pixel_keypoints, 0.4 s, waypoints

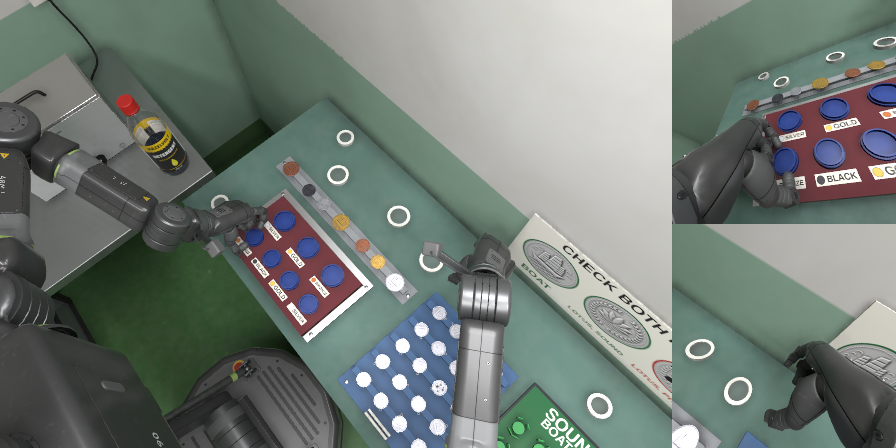R 252 72 850, -9 24 97, 65 -72 24, 48, tips 15 4 124, 15 90 124, 6 43 74, -10 40 66, -21 39 59. L -182 30 985, 29 51 81, -57 77 -28, 24, tips 17 -19 107, 17 -73 108, 6 -43 67, -10 -41 60, -21 -41 55. Base. Camera 911, -9 -39 -92

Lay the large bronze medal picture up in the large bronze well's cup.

R655537500t500500500i500500500m500500499r500500500l500500500 L402436481416495486434468488t498508506i498490506m500500505r500501505l500502504
